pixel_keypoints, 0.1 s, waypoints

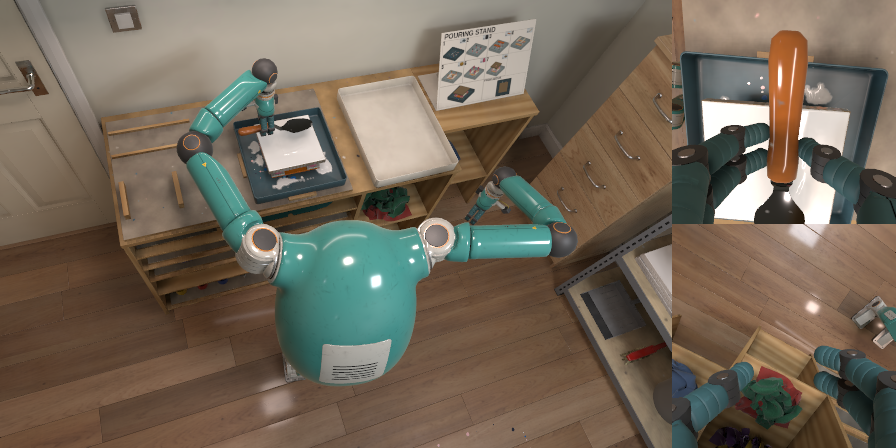R 496 -39 1718, -13 45 88, -62 66 -43, 48, tips 0 -33 145, 12 32 146, -12 32 146. L -234 -316 1568, -14 49 86, -35 -84 42, 20, tips 0 18 145, 12 -19 146, -12 -18 146. Base. Camera 1476, 13 -45 -88

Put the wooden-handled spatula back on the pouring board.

R651457499641474498634491501t500500500i500500500m500499500 L425311492424347490426356494t500477490i500519492m500519493 B499500500
